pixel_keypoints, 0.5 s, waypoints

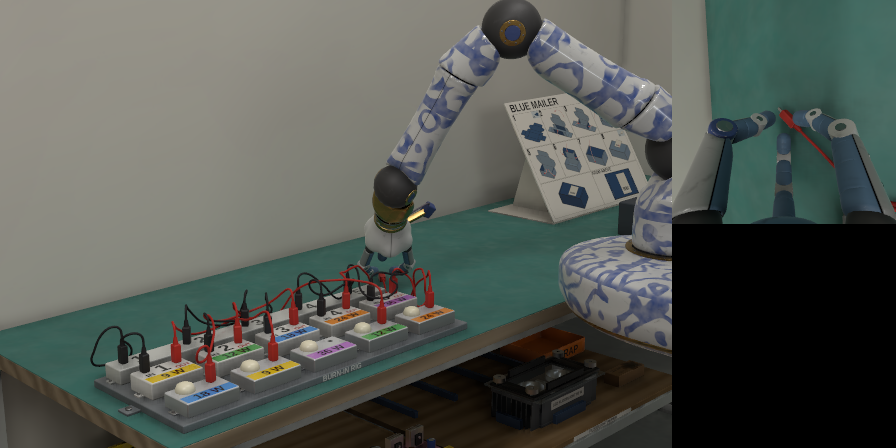R 90 77 2015, -4 56 83, 7 83 -56, 24, tips 0 -20 147, 18 10 147, -17 10 147. Base. Camera 599, -2 -97 -24

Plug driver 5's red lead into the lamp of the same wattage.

R551521507544556507546589506t500500500i499499499m500500500 B500500500
